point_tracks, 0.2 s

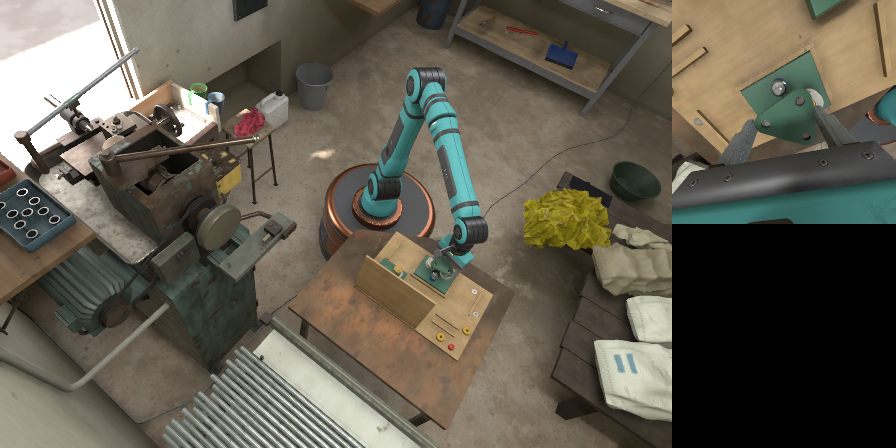R 382 145 1402, -13 56 82, -61 -69 38, 80. Base. Camera 2077, 13 -56 -82
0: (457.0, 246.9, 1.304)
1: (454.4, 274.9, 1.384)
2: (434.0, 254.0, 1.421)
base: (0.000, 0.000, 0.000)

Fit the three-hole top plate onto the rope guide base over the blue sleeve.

0: (456.8, 247.2, 1.304)
1: (456.2, 269.0, 1.398)
2: (431.7, 260.1, 1.406)
